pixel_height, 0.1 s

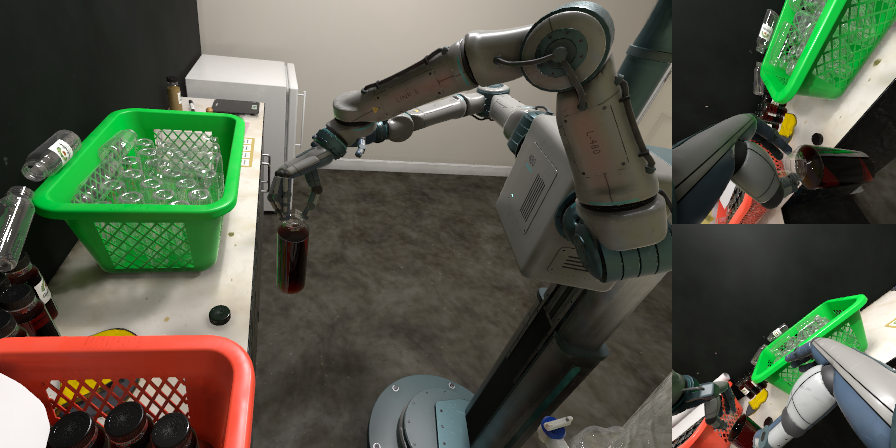R 44 357 818, -35 20 -92, -94 -4 35, 93, tips 15 -10 122, 21 103 119, 4 105 123, -13 105 119, -28 102 98. L -34 405 587, 5 91 -42, 99 1 14, 28, tips 15 -27 121, 23 -69 123, 5 -71 124, -12 -63 120, -28 -65 108. Camera 635, 7 58 81, 99 -12 0

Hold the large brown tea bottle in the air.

R341164236491498501500t500500500r500500500 L312204232499504499485t506463481i498525492m500516494l500500500
